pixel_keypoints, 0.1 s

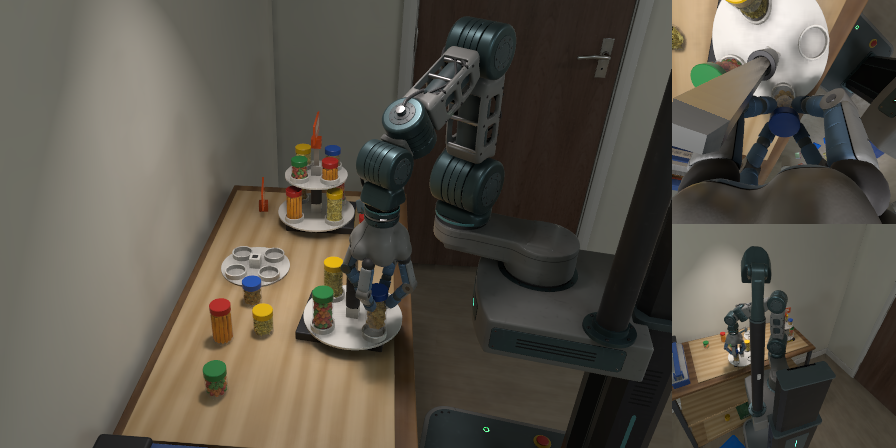R 75 129 1099, -1 86 51, 88 25 -40, 34, tips 0 -26 157, 27 0 157, 0 27 157, -26 0 157. Base. Camera 806, 2 -86 -51

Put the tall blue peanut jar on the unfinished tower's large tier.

R543521500531599497549609503t500513494i480500490m501479490r520500490 B500500500
